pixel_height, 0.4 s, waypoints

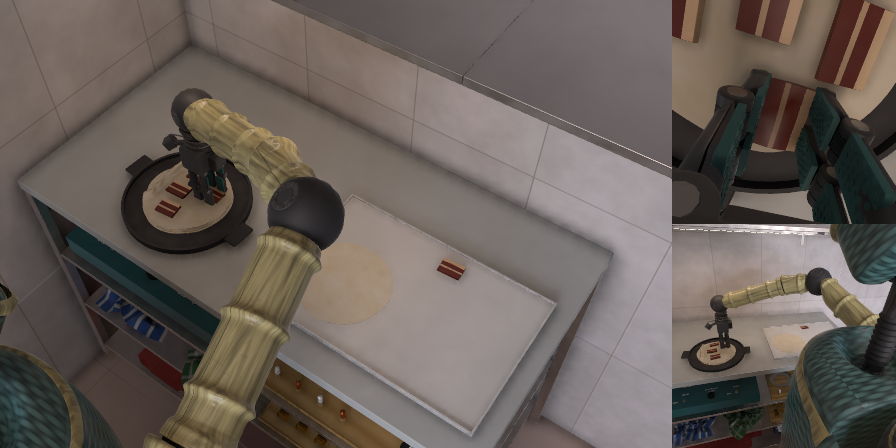R -292 1294 1129, 0 100 -1, 54 1 84, 31. Camera 1340, -1 78 62, 100 1 0

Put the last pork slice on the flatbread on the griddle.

R209188046500500500510
